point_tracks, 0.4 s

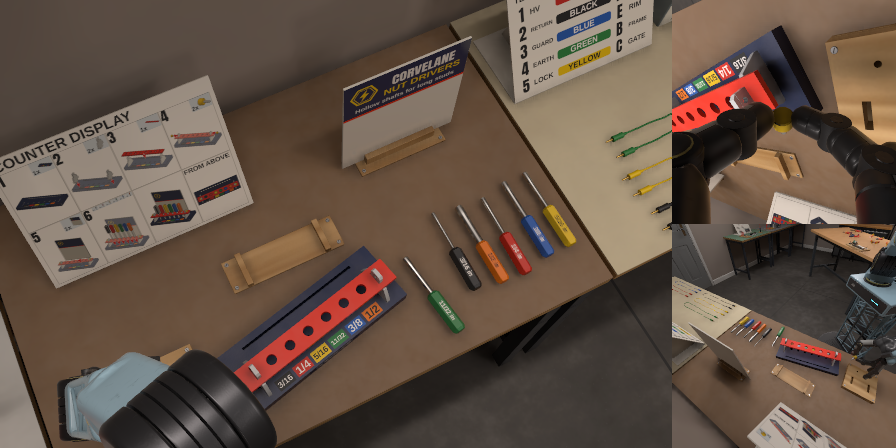R -220 285 1328, 43 12 89, -89 22 40, 12, tips 0 -20 175, 30 95 177, 0 16 177, -30 95 177. Base. Camera 2275, 1 -39 -92
0: (160.0, 397.4, 1.221)
1: (212.5, 390.6, 1.322)
2: (196.9, 393.2, 1.335)
3: (0.000, -0.020, 0.175)
4: (0.030, 0.095, 0.177)
5: (0.000, 0.016, 0.177)
6: (-0.030, 0.095, 0.177)
base: (0.000, 0.000, 0.000)

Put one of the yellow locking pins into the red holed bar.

0: (179.0, 391.6, 1.224)
1: (220.9, 392.0, 1.332)
2: (211.3, 387.3, 1.339)
3: (0.000, -0.011, 0.172)
5: (0.000, 0.000, 0.170)
